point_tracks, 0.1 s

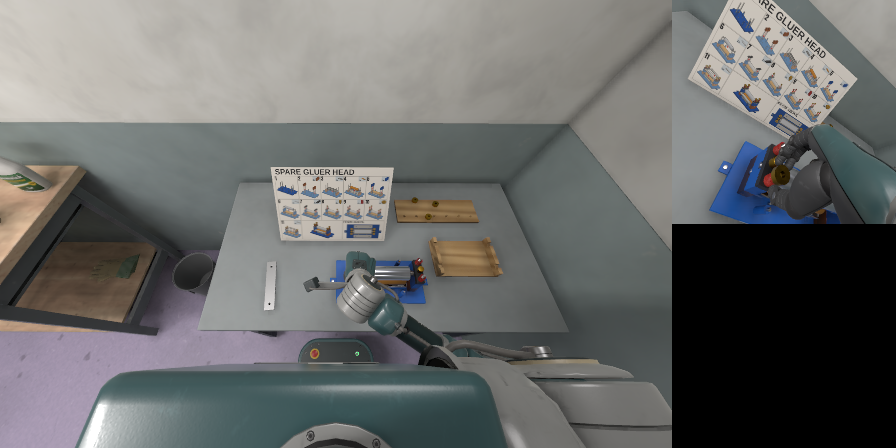R 45 146 647, 0 51 86, 12 -86 50, 25, tips 16 26 124, 24 65 125, 6 67 124, -10 42 59, -21 40 54. Base. Head 0 60. Camera 795, 0 -51 -86
0: (353.6, 258.3, 0.543)
1: (349.9, 281.4, 0.635)
2: (351.3, 266.2, 0.658)
3: (0.016, 0.026, 0.124)
4: (0.024, 0.065, 0.125)
5: (0.006, 0.067, 0.124)
6: (-0.010, 0.042, 0.059)
7: (-0.021, 0.040, 0.054)
base: (0.000, 0.000, 0.000)
head: (-0.001, 1.040)

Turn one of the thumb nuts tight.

0: (353.5, 258.3, 0.543)
1: (349.9, 283.0, 0.633)
2: (351.5, 264.8, 0.660)
3: (0.016, 0.022, 0.124)
4: (0.023, 0.071, 0.125)
5: (0.006, 0.072, 0.125)
6: (-0.010, 0.042, 0.061)
7: (-0.021, 0.039, 0.057)
